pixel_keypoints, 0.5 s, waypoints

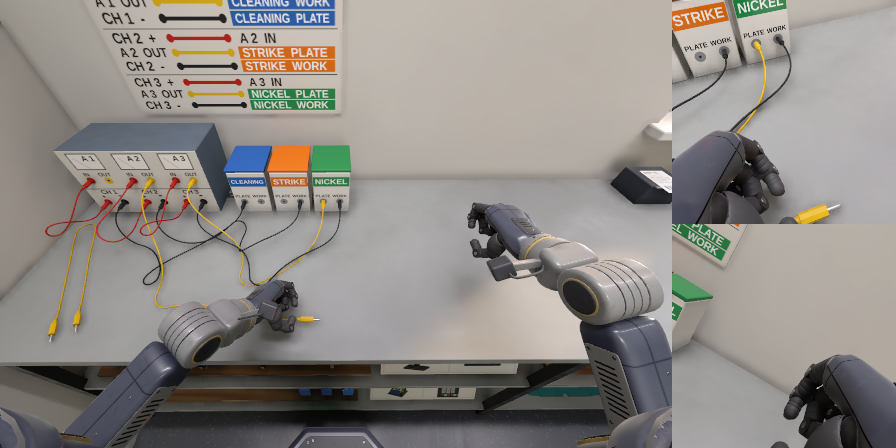R 272 23 539, -15 26 95, 0 -96 27, 10, tips 17 29 106, 18 65 108, 6 43 74, -10 40 66, -21 39 59. L -88 195 581, 48 61 62, -1 72 -70, 10, tips 18 -29 107, 18 -65 108, 6 -44 74, -10 -40 66, -21 -39 60. Base. Head 0 46. Camera 582, 0 -70 -72

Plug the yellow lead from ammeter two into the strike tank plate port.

R680490500634528499632503502t501499500i500500500m500500500r500500500l500500499 L438608548470650546471635537t500500500m500500500r500500500l500500500 B500500500 E500500
